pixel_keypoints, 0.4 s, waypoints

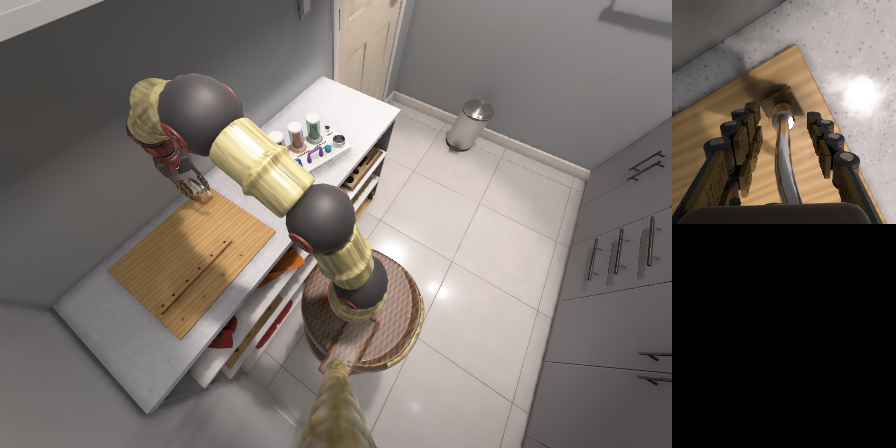R -511 -129 862, -6 42 91, 87 -42 25, 46. Base. Camera 795, 1 -45 -89

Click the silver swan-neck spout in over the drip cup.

R347420517360453520368448510 B500500500
